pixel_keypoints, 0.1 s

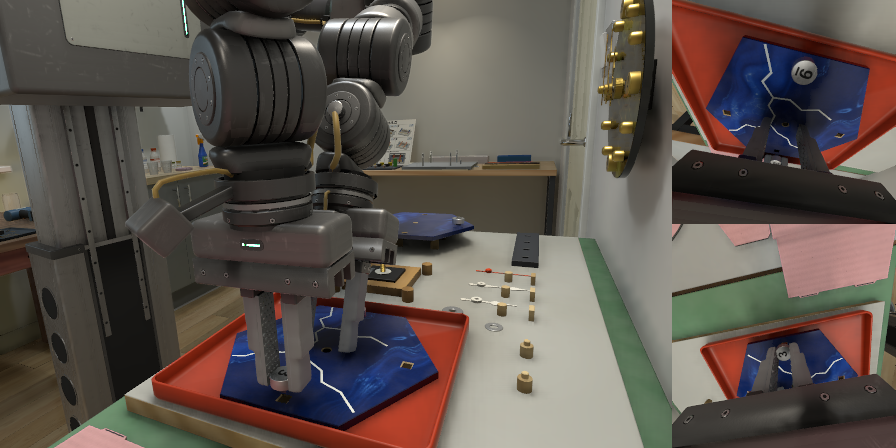R -41 113 326, 6 97 22, -91 -4 40, 17. L -10 106 400, -12 98 -14, 91 5 -42, 36. Base. Camera 234, -5 -97 -22

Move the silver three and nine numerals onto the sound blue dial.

R435475487460705500437698479 L503475497520665500463651503 B500500500
